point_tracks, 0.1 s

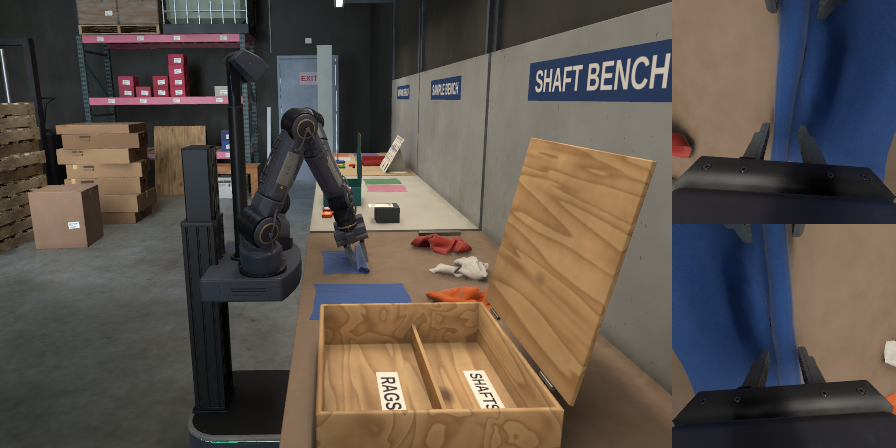R 81 127 1831, 31 93 22, 95 -30 -7, 40. L 80 93 1972, 31 92 23, -95 31 5, 40. Base. Camera 1374, -1 -97 -23
0: (347.8, 227.5, 1.805)
1: (350.0, 261.9, 1.833)
2: (366.5, 256.8, 1.829)
10: (346.5, 218.2, 1.944)
11: (348.7, 250.2, 1.973)
12: (364.0, 245.3, 1.970)
base: (0.000, 0.000, 0.000)

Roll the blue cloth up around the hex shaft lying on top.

0: (353.3, 226.3, 1.805)
1: (350.1, 260.7, 1.833)
2: (367.2, 258.0, 1.831)
10: (351.5, 217.2, 1.942)
11: (348.7, 249.2, 1.971)
12: (364.5, 246.5, 1.970)
